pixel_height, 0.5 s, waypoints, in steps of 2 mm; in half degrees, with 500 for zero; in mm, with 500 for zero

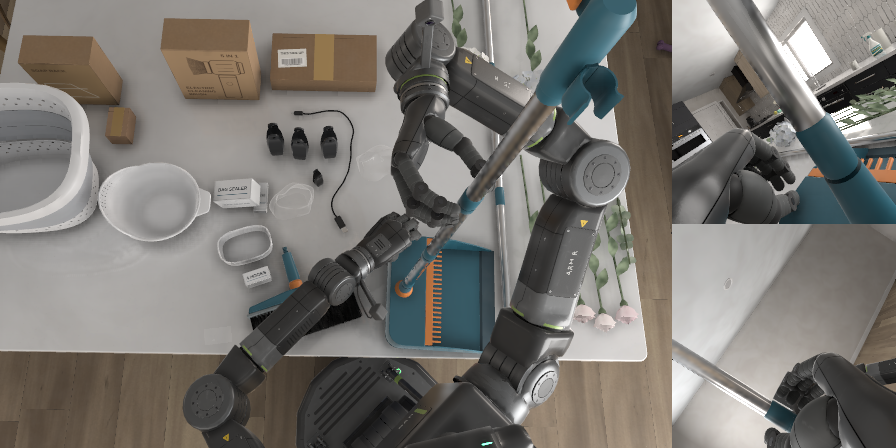R 150 577 202, 61 -17 -78, -79 -5 -61, 35, tips 15 22 124, 21 72 125, 4 72 125, -13 73 121, -27 75 110. L 170 1144 301, 49 81 32, -60 58 -55, 7, tips 16 -36 124, 21 -58 126, 3 -59 125, -13 -59 122, -27 -61 109. Camera 2171, 1 96 28, 100 -1 0

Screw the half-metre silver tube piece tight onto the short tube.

R466194797500499500492t500505501i500496501m500495500r500495500l500496500 L409239512500500501511t496511501i500500499m501500500r500500500l500500500
